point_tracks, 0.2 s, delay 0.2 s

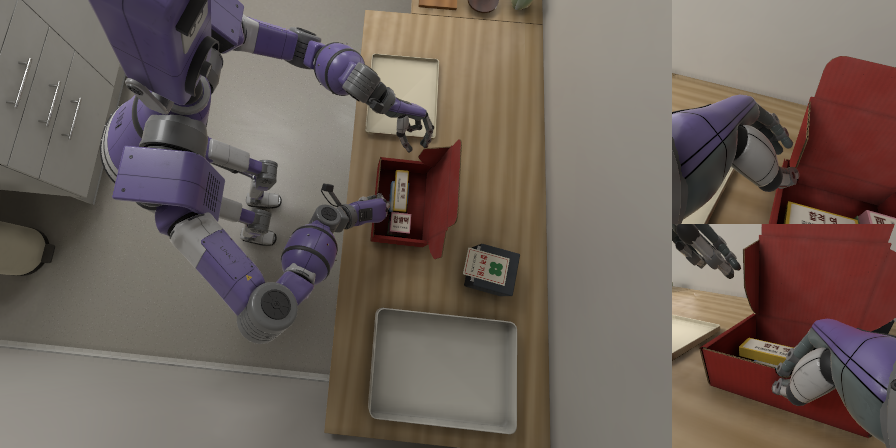R 117 -74 1041, 23 -32 92, 97 5 -23, 0, tips 17 40 124, 22 52 126, 5 51 124, -13 49 122. L 213 -209 950, 26 77 58, -94 35 -4, 26, tips 15 -27 124, 24 -68 125, 6 -68 125, -10 -40 66. Base. Camera 1058, 0 -20 -98
0: (369.4, 209.1, 0.930)
1: (371.9, 197.4, 1.043)
2: (378.8, 197.6, 1.038)
3: (0.017, 0.040, 0.124)
4: (0.022, 0.052, 0.126)
5: (0.005, 0.051, 0.124)
6: (-0.013, 0.049, 0.122)
10: (408.9, 99.8, 0.880)
11: (407.4, 146.8, 0.949)
12: (423.4, 140.9, 0.950)
13: (0.015, -0.027, 0.124)
14: (0.024, -0.068, 0.125)
15: (0.006, -0.068, 0.125)
16: (-0.010, -0.040, 0.066)
base: (0.000, 0.000, 0.000)

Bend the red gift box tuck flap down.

0: (369.2, 209.3, 0.934)
1: (371.5, 197.7, 1.047)
2: (378.4, 198.0, 1.043)
3: (0.018, 0.076, 0.104)
4: (0.018, 0.024, 0.111)
5: (0.005, 0.043, 0.119)
6: (-0.011, 0.041, 0.118)
10: (429.0, 80.3, 0.796)
11: (421.2, 130.7, 0.878)
12: (440.4, 127.0, 0.872)
13: (0.015, -0.026, 0.124)
14: (0.024, -0.067, 0.126)
